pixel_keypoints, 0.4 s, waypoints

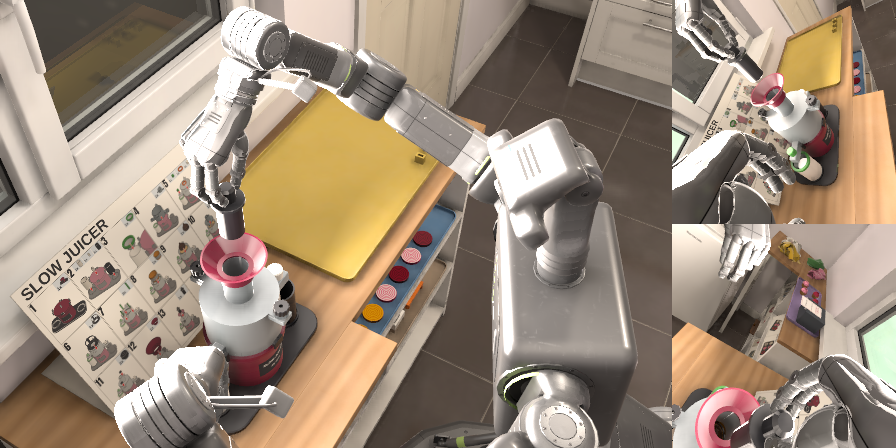R -159 -50 1052, 0 68 74, -61 58 -53, 18, tips 15 30 124, 24 63 125, 6 63 125, -10 43 56, -22 42 51. L -149 227 882, 0 67 74, 7 74 -67, 32, tips 15 -23 124, 24 -70 125, 6 -70 125, -10 -40 66, -22 -39 59. Base. Camera 1957, 0 -68 -74

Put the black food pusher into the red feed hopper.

R381408511396491506385505514t502517495i499492497m500492497r500500500l501499501 L364696500377807499379744502t500500500i500500500r500500500l501500499 B500500500
